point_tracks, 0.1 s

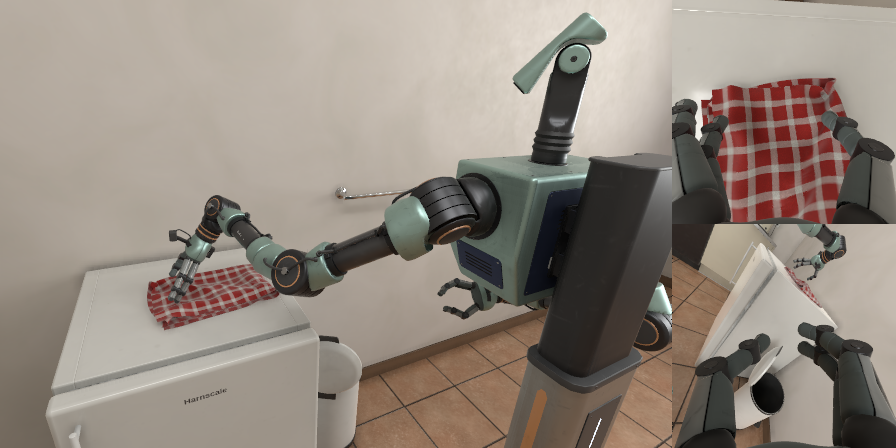R 325 225 1069, -99 12 -9, -15 -91 40, 30, tips 0 -24 145, 12 23 147, -12 23 146. L -436 154 975, -59 81 8, -39 -37 84, 118, tips 0 51 145, 12 -94 135, -12 -72 147. Camera 1419, 4 -93 -35
0: (483.8, 293.8, 1.081)
1: (447.4, 307.8, 1.060)
2: (442.9, 291.0, 1.079)
3: (0.000, -0.024, 0.145)
4: (0.012, 0.023, 0.147)
5: (-0.012, 0.023, 0.146)
10: (197.9, 244.6, 0.965)
11: (172.6, 268.2, 1.033)
12: (173.6, 294.1, 0.917)
13: (0.000, 0.051, 0.145)
14: (0.012, -0.094, 0.135)
15: (-0.012, -0.072, 0.147)

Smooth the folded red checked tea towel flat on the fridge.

0: (483.8, 293.9, 1.080)
1: (447.4, 308.0, 1.059)
2: (442.9, 291.0, 1.079)
3: (0.000, -0.024, 0.146)
4: (0.012, 0.024, 0.146)
10: (192.4, 247.2, 0.952)
11: (167.2, 267.5, 1.024)
12: (168.1, 297.6, 0.914)
14: (0.012, -0.094, 0.136)
